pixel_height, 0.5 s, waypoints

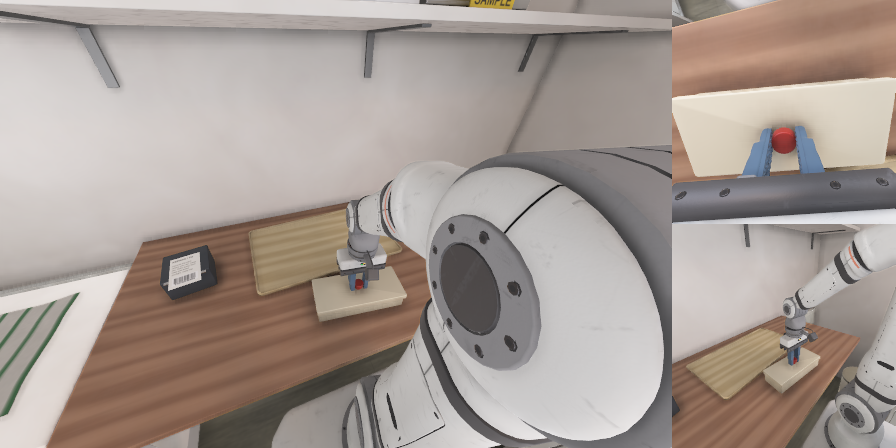R 60 496 370, 0 100 0, -98 0 -21, 24. Base. Camera 560, 0 62 78, 100 0 0

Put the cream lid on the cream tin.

R357285054500500500495 B500500500
